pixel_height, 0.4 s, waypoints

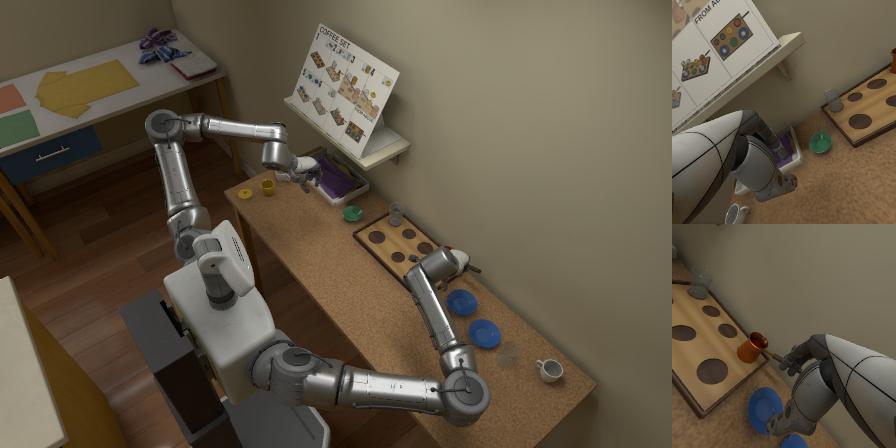R 335 1205 880, 11 99 2, 61 -8 79, 69, tips 12 8 134, 26 94 136, 7 93 135, -11 44 71. L -100 1146 1229, 6 100 6, -74 8 -67, 13, tips 15 -30 134, 16 -72 136, 7 -47 80, -11 -44 72. Base. Camera 1360, -1 74 68, 100 1 0

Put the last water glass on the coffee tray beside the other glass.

R489314143504534503501t500500500i500500500m500500500r500500500 L311186214500500500499t500500500i500500499m500500500r500501500 B500500500
